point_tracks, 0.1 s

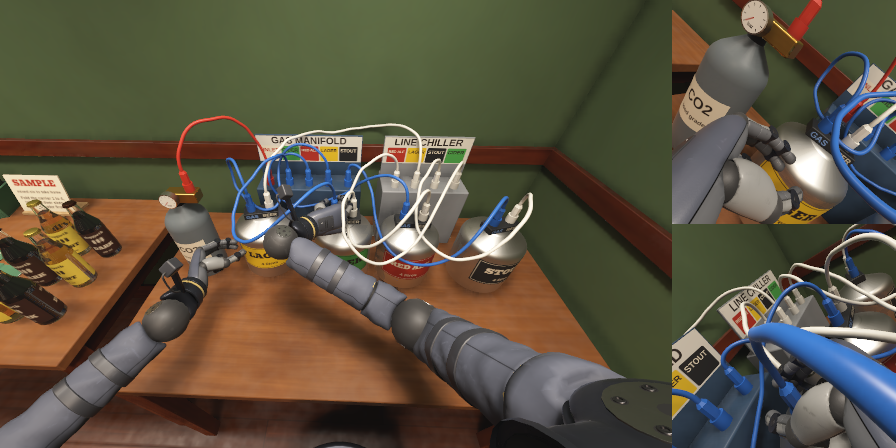R -8 -62 693, 2 -41 91, 100 -6 -5, 23, tips 15 28 124, 24 66 125, 7 66 126, -10 41 65, -22 39 59. L -254 64 642, 66 -27 70, 73 45 -51, 23, tips 15 -28 124, 24 -66 125, 6 -66 126, -10 -40 66, -21 -39 60. Base. Camera 682, 0 -74 -68
0: (330.5, 217.5, 0.584)
1: (324.4, 200.9, 0.694)
2: (340.0, 199.8, 0.692)
3: (0.015, 0.028, 0.124)
4: (0.024, 0.066, 0.125)
5: (0.007, 0.066, 0.126)
6: (-0.010, 0.041, 0.065)
7: (-0.022, 0.039, 0.059)
10: (184.8, 266.2, 0.558)
11: (240.1, 252.3, 0.631)
12: (231.1, 243.7, 0.654)
13: (0.015, -0.028, 0.124)
14: (0.024, -0.066, 0.125)
15: (0.006, -0.066, 0.126)
16: (-0.010, -0.040, 0.066)
17: (-0.021, -0.039, 0.060)
base: (0.000, 0.000, 0.000)

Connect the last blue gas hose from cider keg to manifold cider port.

0: (330.7, 218.0, 0.583)
1: (324.5, 201.1, 0.693)
2: (340.1, 200.1, 0.691)
3: (0.015, 0.028, 0.125)
5: (0.007, 0.067, 0.126)
7: (-0.021, 0.039, 0.059)
10: (184.9, 266.3, 0.558)
11: (240.1, 252.4, 0.632)
12: (231.2, 243.9, 0.654)
13: (0.015, -0.027, 0.125)
14: (0.023, -0.066, 0.125)
17: (-0.022, -0.039, 0.060)
